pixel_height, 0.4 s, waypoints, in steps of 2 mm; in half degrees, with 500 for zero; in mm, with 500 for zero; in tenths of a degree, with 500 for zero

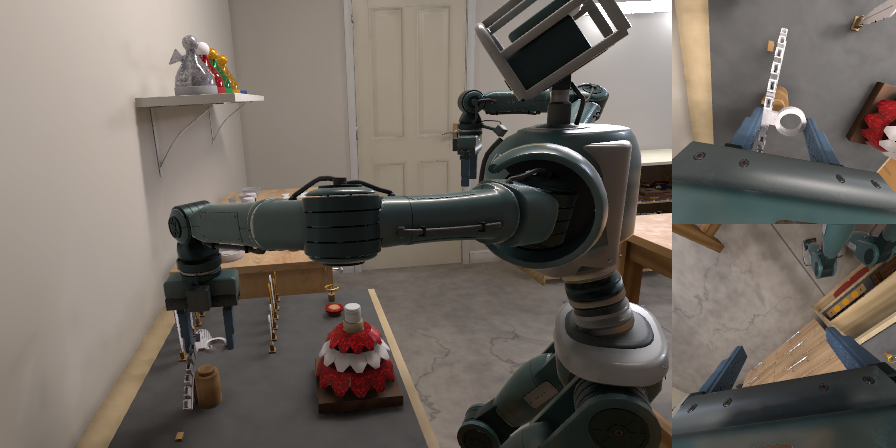R 362 239 1297, 0 100 0, -43 0 -90, 110. L -231 384 700, -1 100 0, 100 1 9, 56. Base. Camera 1306, -1 26 96, 100 5 0

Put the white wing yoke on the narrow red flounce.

R468177534 L290305487501498499488 B500500500
